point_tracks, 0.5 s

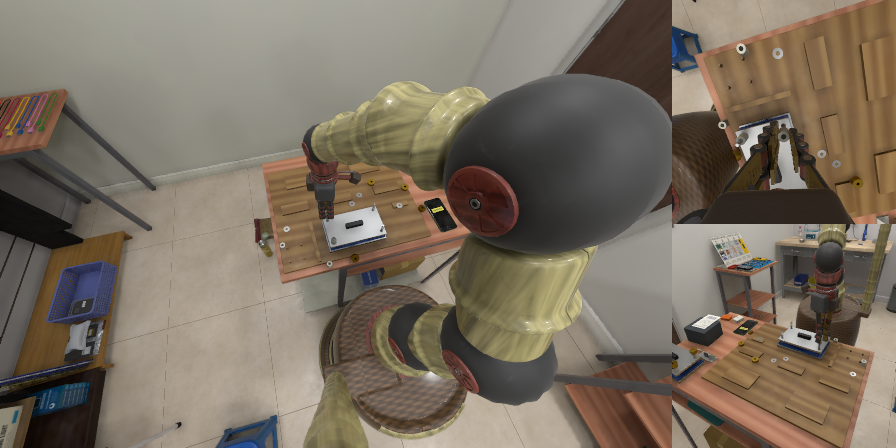R -30 -41 760, 0 47 88, -4 -88 47, 15. Camera 763, 0 -47 -88
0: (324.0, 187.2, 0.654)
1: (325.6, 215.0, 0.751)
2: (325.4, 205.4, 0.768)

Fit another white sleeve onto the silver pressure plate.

0: (324.1, 190.0, 0.665)
1: (325.6, 216.4, 0.763)
2: (325.5, 208.1, 0.778)
